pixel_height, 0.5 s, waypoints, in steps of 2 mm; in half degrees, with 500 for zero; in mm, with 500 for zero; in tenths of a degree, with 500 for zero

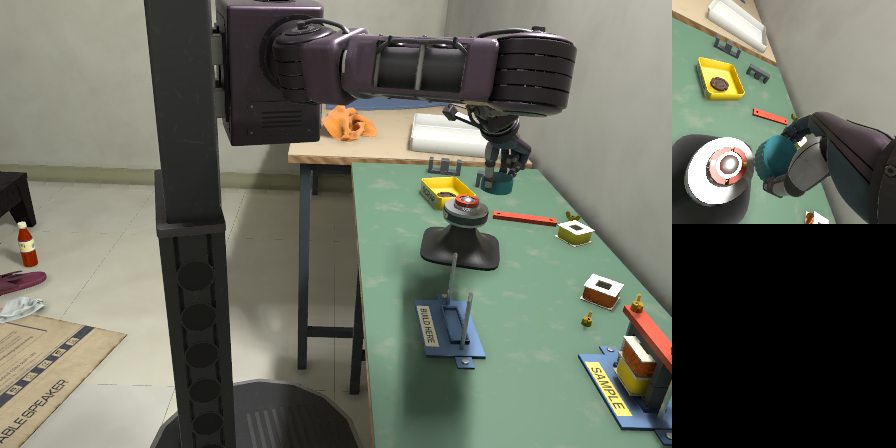R 318 383 981, 0 100 0, 69 0 72, 50, tips 12 9 104, 20 72 105, 5 72 105, -8 35 48, -18 35 43. Base. Camera 1338, 2 44 90, 100 -4 0

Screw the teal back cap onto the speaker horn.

R490180476500492500486t501523496i499488499m500488498r500500500l501499501 B500500500
